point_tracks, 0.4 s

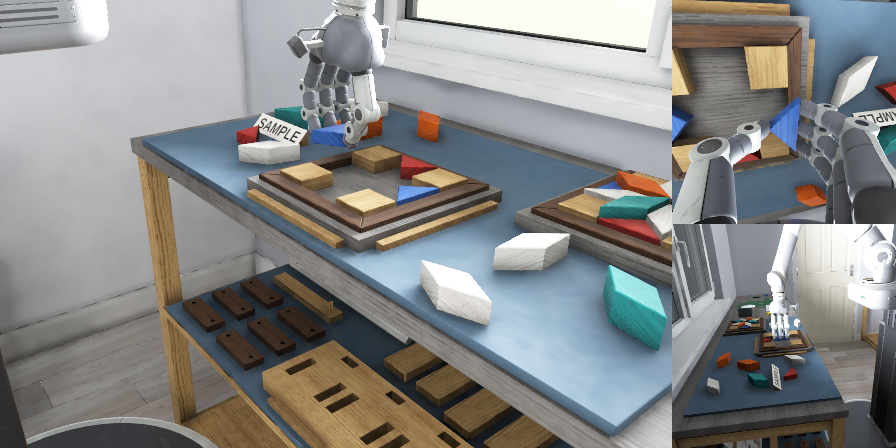R 8 -154 983, -9 83 56, -53 -52 68, 36, tips 0 -31 175, 30 28 178, 0 28 178, -30 29 178. Base. Camera 375, 0 -91 -42
0: (347.9, 49.9, 0.916)
1: (349.5, 132.1, 0.964)
2: (330.8, 117.6, 1.001)
3: (0.000, -0.031, 0.175)
4: (0.030, 0.028, 0.178)
5: (0.000, 0.028, 0.178)
6: (-0.030, 0.029, 0.178)
base: (0.000, 0.000, 0.000)

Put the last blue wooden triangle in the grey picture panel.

0: (350.0, 55.2, 0.910)
1: (348.4, 135.5, 0.963)
2: (332.6, 124.8, 0.989)
3: (0.000, -0.017, 0.171)
4: (0.030, 0.019, 0.176)
5: (0.000, 0.020, 0.176)
6: (-0.030, 0.021, 0.176)
